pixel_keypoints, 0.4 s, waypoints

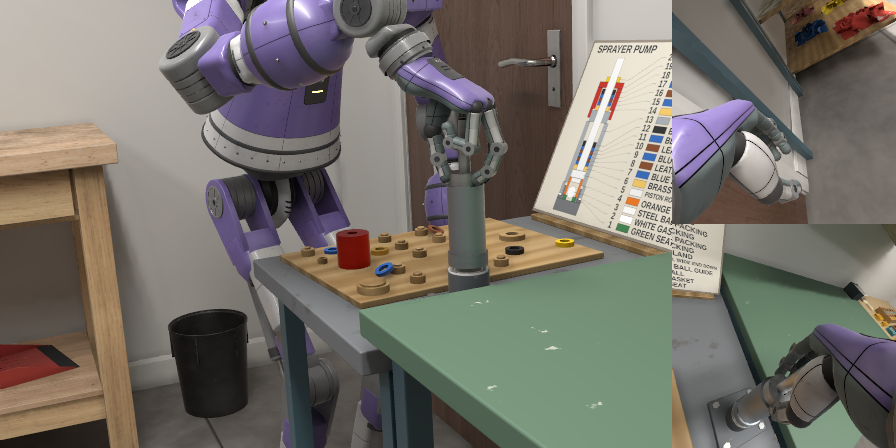R 150 -62 1034, 6 97 22, 87 6 -49, 27, tips 14 26 124, 24 69 126, 6 68 125, -10 40 63. L 318 271 1807, 7 97 22, -61 -13 78, 34, tips 15 -22 124, 21 -72 125, 4 -71 126, -12 -72 122. Base. Camera 1121, -7 -97 -22

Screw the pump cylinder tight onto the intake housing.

R623267500622418504631424496t504524493i498484496m500488496r500500495 L650612500641690501663700499t500500500i500501500m500500500r500500500 B500500500
